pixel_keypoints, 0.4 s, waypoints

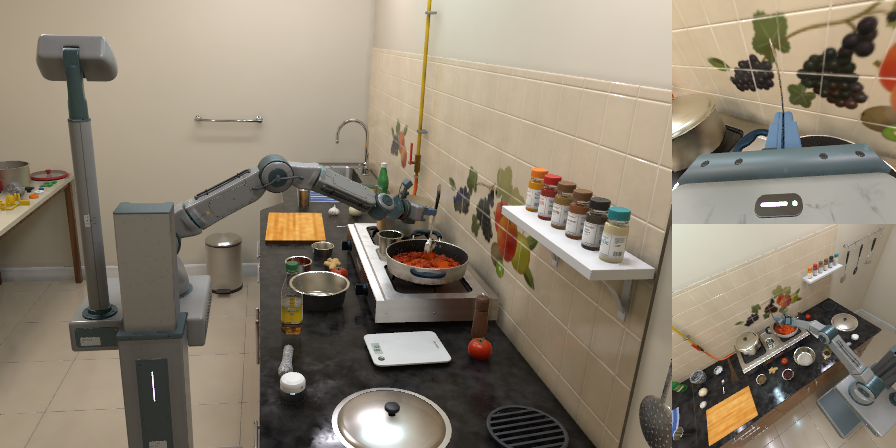R 322 -41 1938, 82 6 57, 53 28 -80, 1. Base. Camera 861, 3 -95 -31

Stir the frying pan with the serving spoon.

R584488454610491454612493457 B500500500
